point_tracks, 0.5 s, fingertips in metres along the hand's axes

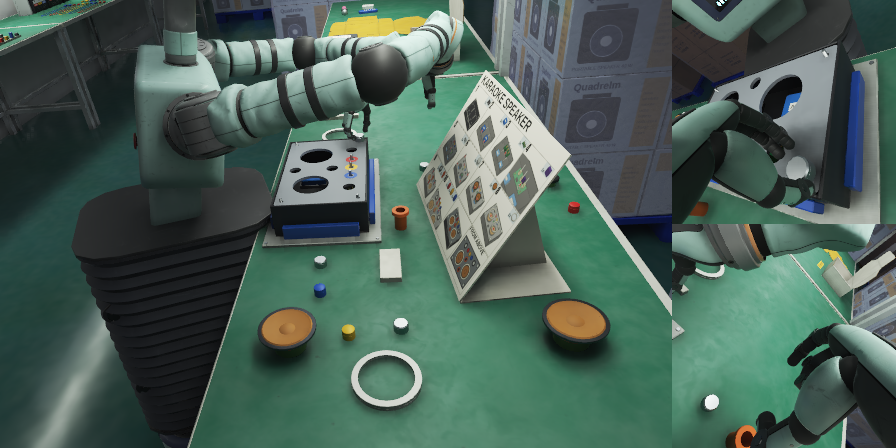R 215 -279 1184, 9 83 55, 6 -55 83, 35, tips 12 7 93, 13 72 94, 5 37 62. L 55 -230 1268, 6 78 62, 76 -44 48, 33, tips 13 -16 105, 18 -62 105, 3 -62 105. Base. Camera 612, -9 -83 -54
0: (428.2, 50.1, 1.119)
1: (428.7, 107.1, 1.162)
2: (426.5, 98.6, 1.207)
3 thumb: (0.012, 0.007, 0.093)
4 index: (0.013, 0.072, 0.094)
5 middle: (0.005, 0.037, 0.062)
10: (355.4, 84.6, 1.194)
11: (365.1, 126.7, 1.281)
12: (349.3, 134.4, 1.256)
13 thumb: (0.013, -0.016, 0.105)
14 index: (0.018, -0.062, 0.105)
15 middle: (0.003, -0.062, 0.105)
base: (0.000, 0.000, 0.000)

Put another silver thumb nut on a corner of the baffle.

0: (428.1, 50.1, 1.119)
1: (428.6, 107.1, 1.162)
2: (426.5, 98.6, 1.207)
10: (354.9, 78.5, 1.186)
11: (364.7, 121.3, 1.274)
12: (348.7, 128.9, 1.248)
15 middle: (0.003, -0.062, 0.106)
